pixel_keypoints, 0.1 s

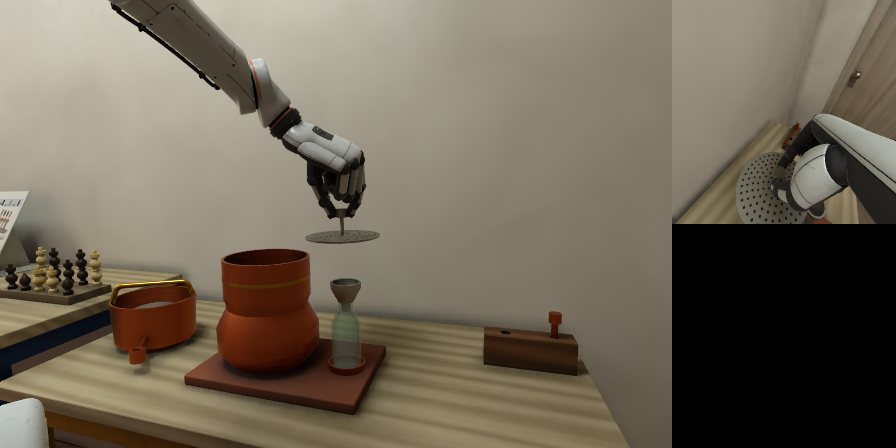R 11 -30 828, 11 88 46, 98 -2 -20, 6, tips 21 46 176, 23 84 178, 9 64 89, -14 61 80, -31 59 72. Camera 371, -2 -99 -12

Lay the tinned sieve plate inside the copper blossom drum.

R473390472475477472485476474t502516495i502484494m500500500r500500500l501500500
